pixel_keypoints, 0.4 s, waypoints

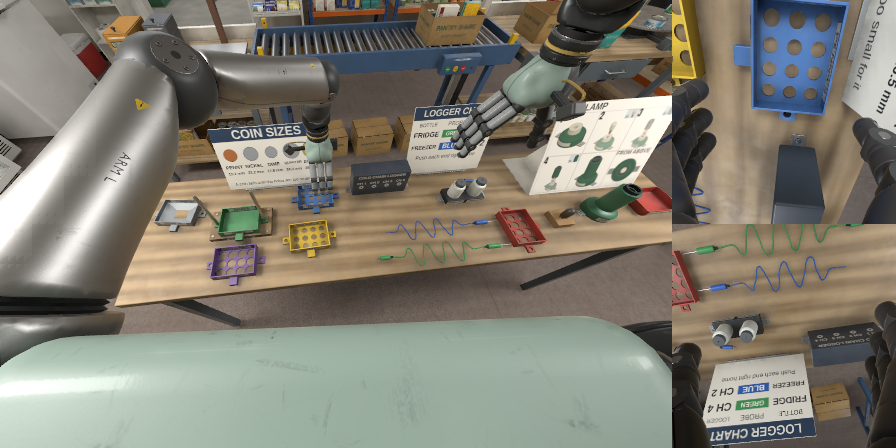R 322 -164 447, 0 52 85, -100 3 -2, 126, tips 0 -75 145, 23 74 147, 0 74 147, -23 74 147. L -50 -156 729, 0 56 83, -14 -82 55, 109, tips 0 64 145, 23 -63 147, 0 -63 147, -23 -63 147. Base. Camera 1442, 0 -52 -86

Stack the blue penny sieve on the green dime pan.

R707280502695375501624378502i500500500m500500500r500500500 L483404578484427559487463576t500487501i500508501m500507501r500507501 B500500500
